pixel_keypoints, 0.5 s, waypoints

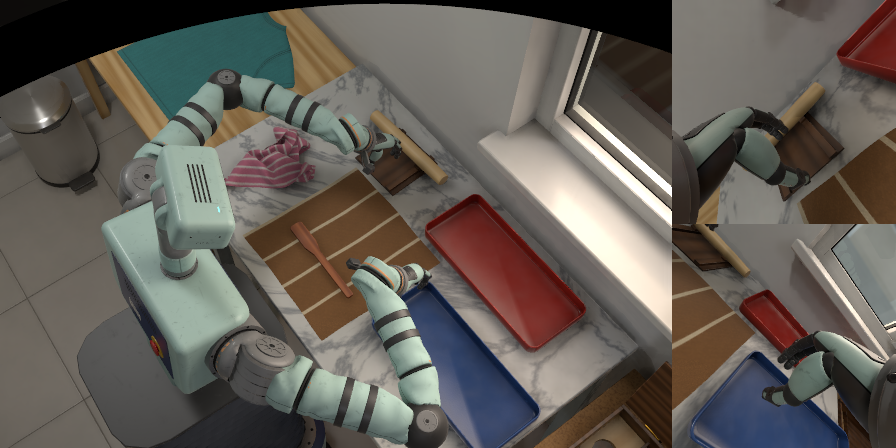R 155 139 1719, 4 51 86, 82 -50 26, 38, tips 13 14 105, 18 65 106, 3 65 105. L 115 -152 1944, 3 51 86, -79 54 -29, 58, tips 13 -4 105, 20 -75 105, 6 -74 106. Base. Camera 1694, -4 -51 -86

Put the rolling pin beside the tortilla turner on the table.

R573556500561605500580585499t500500500i500500500m500500500 L570317521558374521579352520t500500500i500500500m500501500 B500500500
